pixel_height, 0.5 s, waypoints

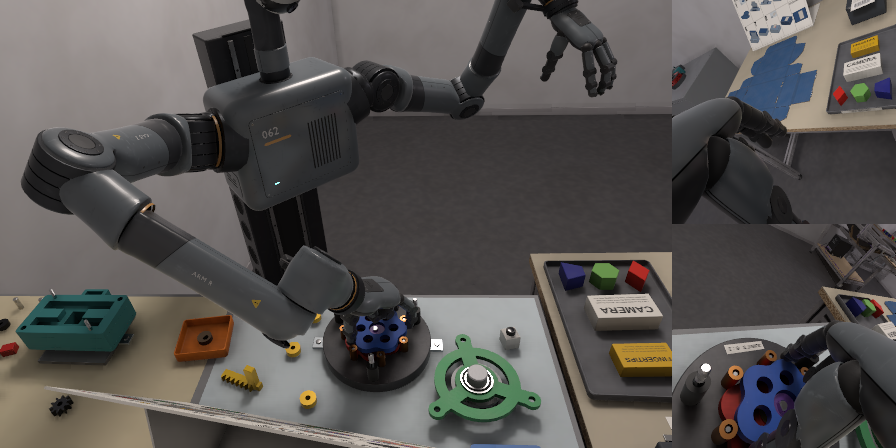R -8 612 543, -3 100 4, 83 1 56, 52, tips 19 3 125, 29 103 124, 6 40 65, -17 98 122. L 438 383 945, 0 100 0, -53 0 85, 96, tips 17 13 122, 29 -106 123, 6 -107 125, -18 -107 121. Base. Camera 663, -7 58 81, 99 12 0

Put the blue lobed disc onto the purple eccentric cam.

R373326045500500500486t500511501i499495502m500500500r500495501 L569081280 B500500500
